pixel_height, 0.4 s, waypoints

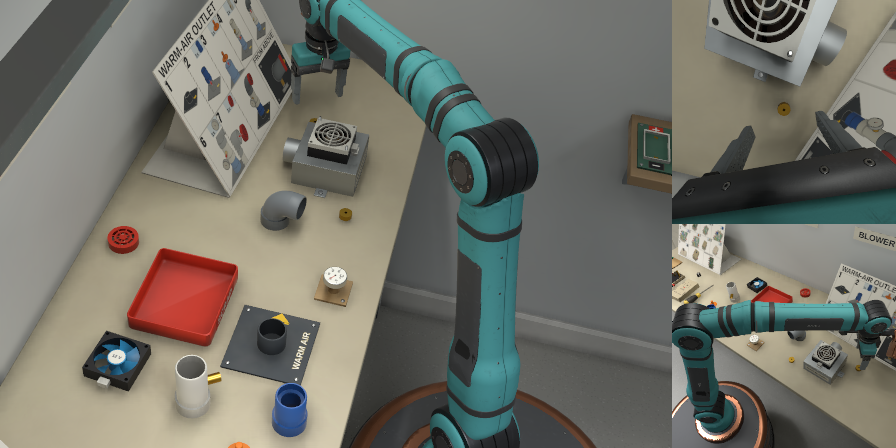R 59 1230 1587, 0 100 0, -93 0 -36, 85. Camera 1326, 6 71 70, 100 -8 0

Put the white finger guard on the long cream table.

R328099141500413500519
